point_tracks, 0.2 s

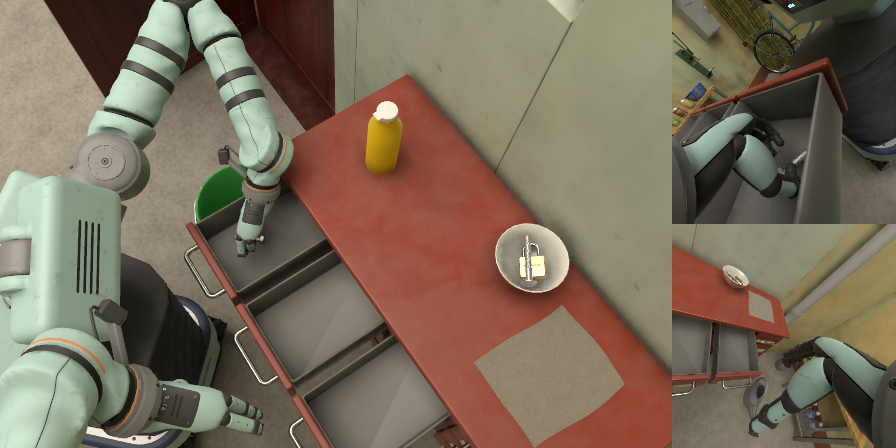R -138 209 659, 0 39 92, 98 18 -8, 81, tips 13 -10 103, 18 89 104, 3 90 105. L -162 25 1107, -9 34 94, 18 -92 35, 17, tips 14 -19 90, 14 -60 91, 6 -37 62. Camera 1050, -1 -39 -92
0: (186.4, 397.3, 0.548)
1: (168.6, 400.2, 0.662)
2: (255.3, 418.7, 0.655)
3: (0.013, -0.010, 0.103)
4: (0.018, 0.089, 0.104)
5: (0.003, 0.090, 0.105)
10: (245.6, 213.9, 0.994)
11: (251.2, 227.4, 1.113)
12: (246.5, 245.5, 1.100)
13: (0.014, -0.019, 0.090)
14: (0.014, -0.060, 0.091)
15: (0.006, -0.037, 0.062)

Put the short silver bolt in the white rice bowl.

0: (186.2, 397.5, 0.548)
1: (168.4, 400.2, 0.662)
2: (255.1, 418.7, 0.655)
10: (248.5, 216.6, 1.010)
11: (254.0, 229.5, 1.129)
12: (249.5, 247.5, 1.116)
